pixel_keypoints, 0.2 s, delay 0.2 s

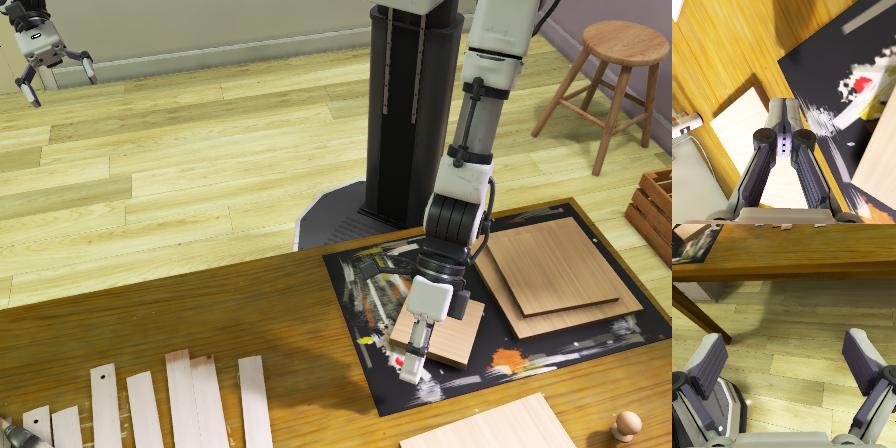R -488 -237 1060, 48 85 -21, -87 45 -19, 96. L 103 201 804, -24 96 13, 30 -5 95, 0. Camera 765, -1 -71 -71

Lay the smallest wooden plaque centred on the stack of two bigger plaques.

R205224500261283500199321500 L611564530590682529587687530
